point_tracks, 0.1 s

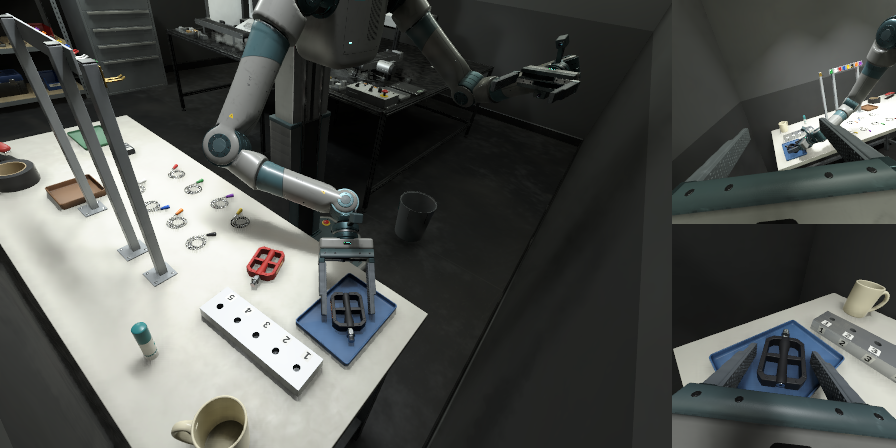R 27 196 740, 3 94 -33, -99 -2 -14, 98. L 457 -326 791, -75 42 -50, -66 -45 61, 128. Camera 642, 10 -76 -64
0: (345.1, 257.5, 0.780)
1: (372.1, 308.2, 0.748)
2: (321.2, 309.0, 0.732)
10: (542.6, 80.3, 0.851)
11: (492.7, 84.3, 0.836)
12: (553.6, 96.6, 0.746)

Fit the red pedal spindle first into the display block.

0: (345.4, 248.8, 0.770)
1: (372.7, 300.0, 0.738)
2: (321.1, 300.5, 0.723)
10: (542.5, 80.4, 0.851)
11: (492.7, 84.3, 0.836)
12: (553.6, 96.5, 0.746)
